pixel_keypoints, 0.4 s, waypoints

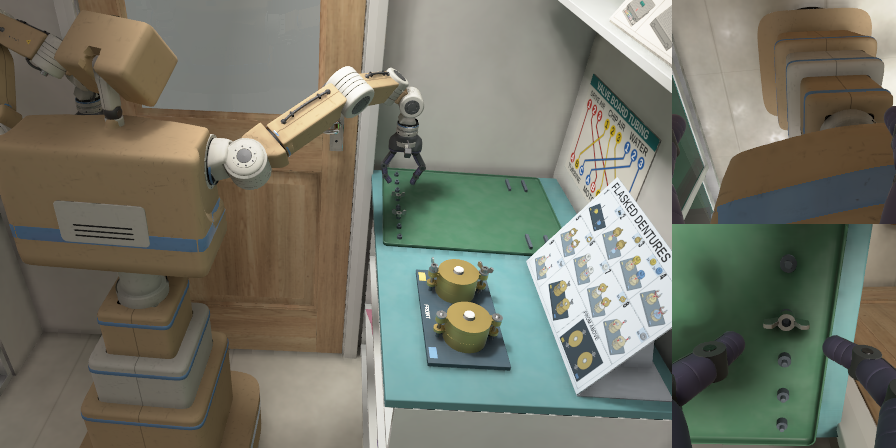R 188 -129 1631, -4 82 57, -100 -8 3, 51, tips 0 -34 146, 0 34 147. L -597 -155 1446, -4 82 57, 100 8 -3, 126, tips 0 75 146, 0 -74 147. Base. Camera 895, 4 -82 -57

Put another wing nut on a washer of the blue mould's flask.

R565396518575452518547449518t500501500i500500500 L258343499295411500240405500 B500500500
